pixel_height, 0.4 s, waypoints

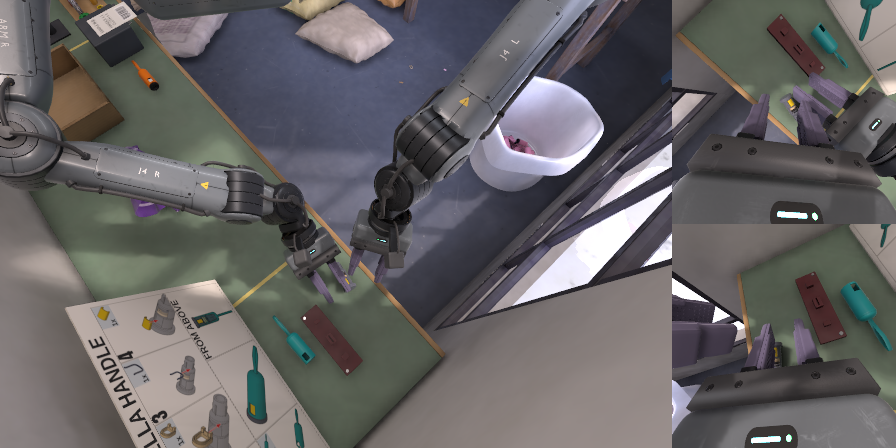R -9 710 126, 48 62 -63, -84 11 -53, 30. L 48 658 155, -23 87 -43, -96 -12 25, 41. Base. Camera 779, -1 94 35, 100 1 0

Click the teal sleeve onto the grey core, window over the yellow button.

R308318067502487511515 L359281089552454498505 B500500500
